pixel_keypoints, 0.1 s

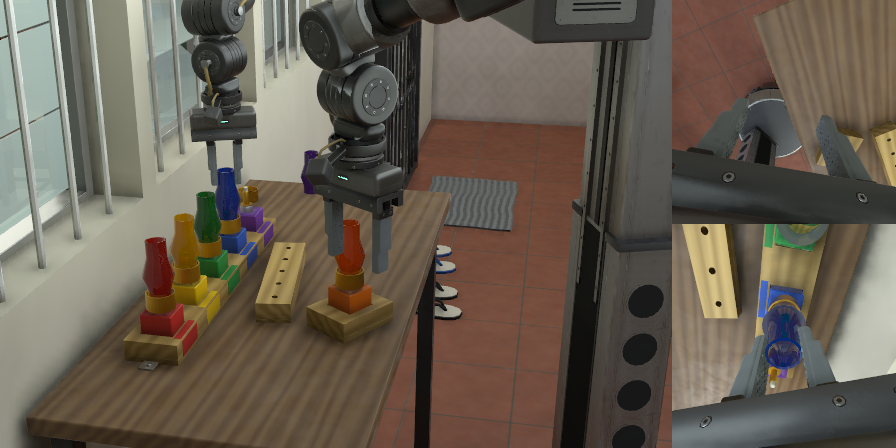R -193 -82 1685, 1 93 37, -99 7 -15, 30. L 27 37 1208, 1 93 37, -70 -25 67, 67. Base. Camera 1511, -1 -93 -37

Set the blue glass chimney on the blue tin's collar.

R387334501402433499379434503 L520407500 B500500500
